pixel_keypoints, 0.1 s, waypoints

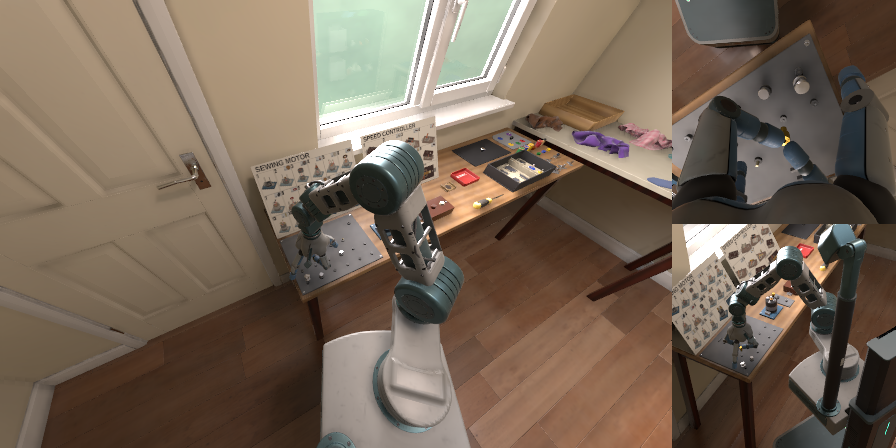R -76 129 811, -1 64 77, -67 -57 48, 6, tips 0 -12 127, 98 0 156, 0 12 128, -98 0 155. Base. Head -1 50. Camera 1496, 0 -64 -77

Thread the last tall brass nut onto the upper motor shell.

R477517484480549489478545483t500504496i499500500m500493493r500500500 B501500500 E502501
